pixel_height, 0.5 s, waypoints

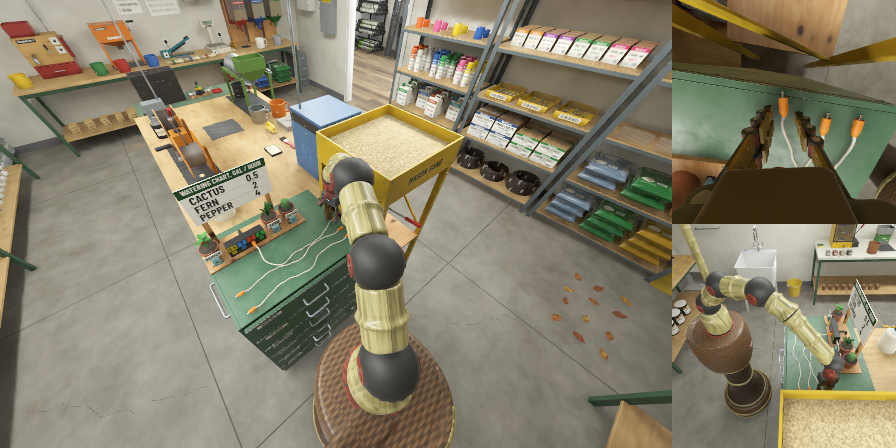R -18 884 792, 1 100 -1, 78 -1 -63, 34. Base. Camera 907, 0 76 65, 100 0 0

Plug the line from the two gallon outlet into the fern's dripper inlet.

R331218023500500500466 B500500500
